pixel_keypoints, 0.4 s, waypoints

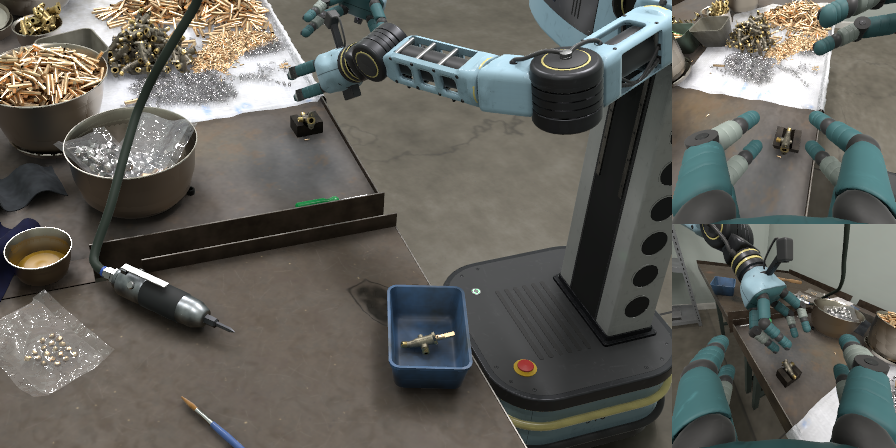R 13 -324 1666, -35 76 -55, -93 -36 10, 112, tips 19 -66 131, 19 66 131, -19 66 131, -19 -66 131. L -37 -240 1623, -48 7 88, 83 -28 48, 50, tips 19 34 131, 19 -33 131, -19 -33 131, -19 33 131. Camera 919, 1 -79 -61

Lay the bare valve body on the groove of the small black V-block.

R530155500542239500471200500 L528247467508264470472277470t500501500m500500500r500500500
